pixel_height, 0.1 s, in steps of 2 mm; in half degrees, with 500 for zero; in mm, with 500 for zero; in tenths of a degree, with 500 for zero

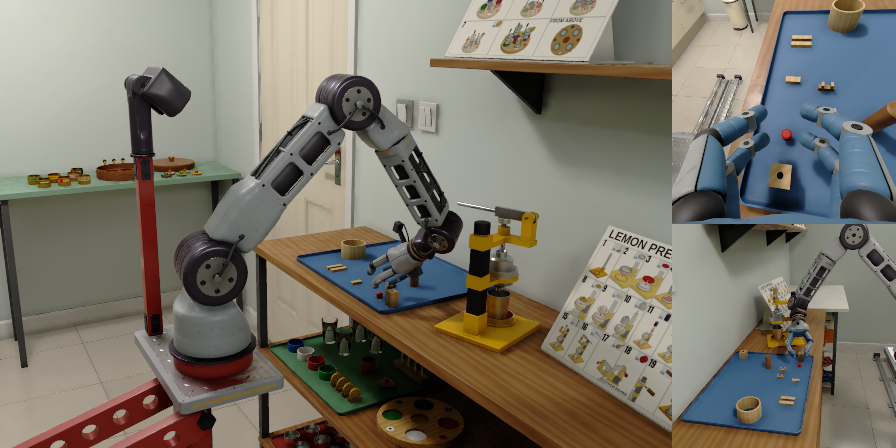R 124 563 1569, -49 64 59, 79 4 61, 35, tips 18 -25 146, 18 25 147, -18 25 146, -18 -25 146. Base. Camera 1449, 0 26 96, 100 -1 0

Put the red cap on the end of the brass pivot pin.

R377279435511496502500t500500500m500501500r500500500 B500500500
